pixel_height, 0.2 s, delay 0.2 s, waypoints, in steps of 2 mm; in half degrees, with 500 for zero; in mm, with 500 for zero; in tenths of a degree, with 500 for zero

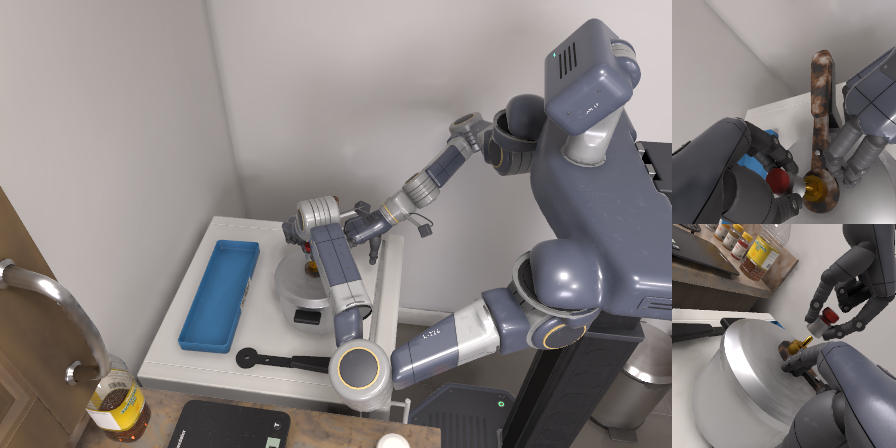R 20 912 839, -31 94 -11, -88 -33 -34, 96, tips 15 -11 123, 23 100 126, 7 104 125, -10 40 66, -21 39 60. L -74 838 804, -1 100 0, 36 0 -93, 16, tips 15 -31 124, 24 -61 126, 6 -62 125, -10 -43 56, -22 -41 51. Base. Camera 1894, -1 68 73, 100 2 0

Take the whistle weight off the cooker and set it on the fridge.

R351255496502500493478t500513501i501488500m499488500r500500500l500500500 L296254531500501499485t502479492i497513495m500510495r500501501l501501501 B500500500
